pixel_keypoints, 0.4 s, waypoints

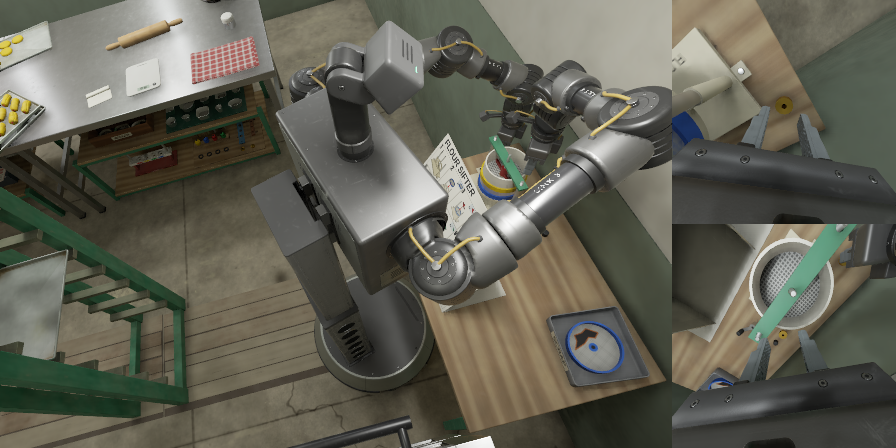R 527 -164 1051, 15 47 87, 43 -82 37, 40. L 560 -257 1297, 15 47 87, 52 -79 33, 40. Base. Camera 1154, -15 -47 -87

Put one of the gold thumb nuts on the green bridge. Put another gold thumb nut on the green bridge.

R716375495705431492696405499 L673347500 B500500500
